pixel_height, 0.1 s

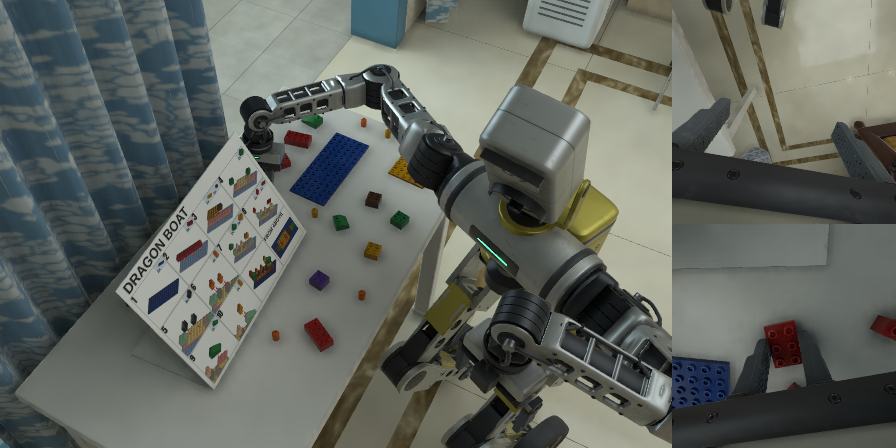R -184 1259 1092, -3 99 -13, -98 0 20, 31. L 223 963 433, 0 100 0, 59 0 -81, 110. Base. Camera 1274, 0 79 61, 100 0 0

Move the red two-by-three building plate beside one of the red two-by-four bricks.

R260185015500500500522 L490391311 B500500500
